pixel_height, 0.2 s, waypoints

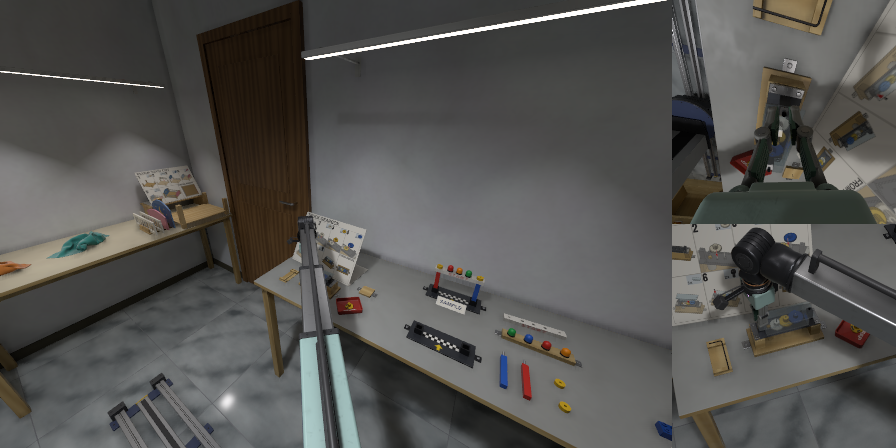R -140 663 1002, 0 100 0, 31 0 95, 13. Camera 771, 0 40 92, 100 0 0

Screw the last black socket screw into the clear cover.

R307264108500432500500
